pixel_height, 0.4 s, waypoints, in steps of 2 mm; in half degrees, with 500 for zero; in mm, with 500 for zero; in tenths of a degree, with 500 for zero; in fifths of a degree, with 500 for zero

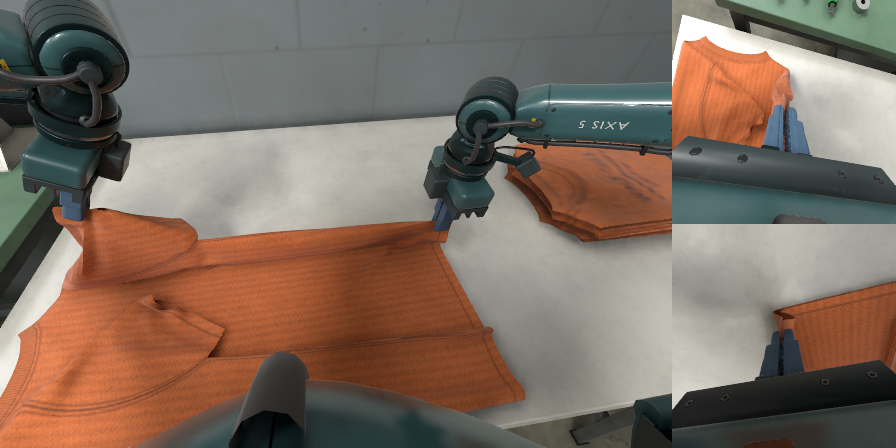R 179 383 377, -1 100 9, 15 9 -98, 3. L -322 265 286, -50 86 -3, -13 -5 99, 5. Base. Head -9 46. Camera 1260, 0 72 70, 100 0 0

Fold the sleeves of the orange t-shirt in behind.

R439220438500500500497 L077205498500500500499 B500500500 E500501
